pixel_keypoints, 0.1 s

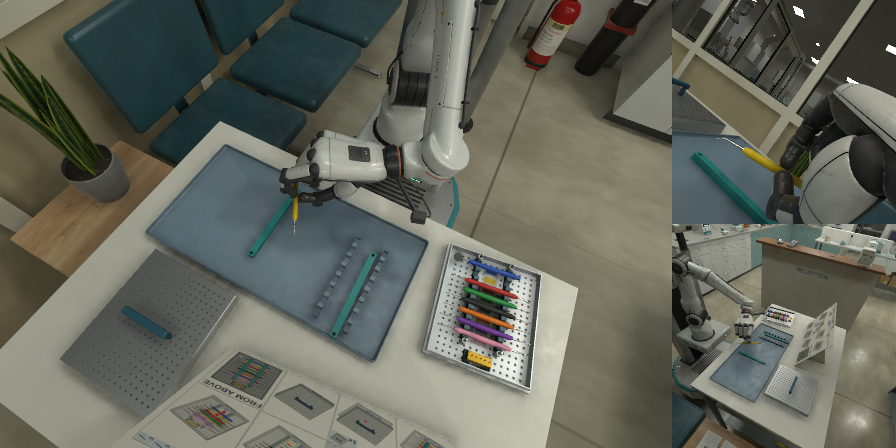R -83 -55 705, -70 36 61, -71 -32 -62, 0, tips 25 56 155, 26 81 156, 9 63 89, -14 60 80, -31 59 72. Base. Camera 682, 4 -47 -88

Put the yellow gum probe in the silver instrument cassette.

R531428502490475491483472488t501506497i501494497m500500501r500500500l501500500 B500500500
